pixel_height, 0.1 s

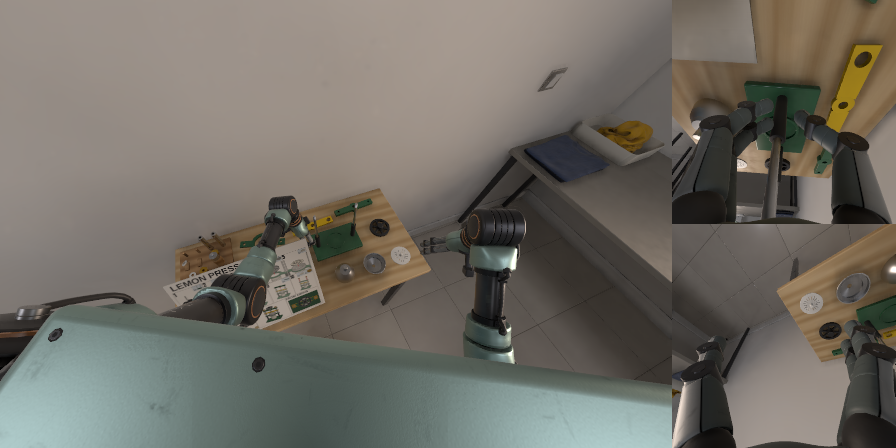R 328 579 277, 14 96 26, -98 11 13, 126, tips 0 -75 146, 12 74 147, -12 74 147. L -107 797 433, 25 97 5, -35 4 93, 22, tips 0 20 145, 12 -20 147, -12 -19 146. Base. Camera 892, 0 85 53, 100 0 0

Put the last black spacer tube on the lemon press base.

R450249313t500500500i500500500m500500500 L308237096500500500509t500504500i500495500m500495500 B500500500
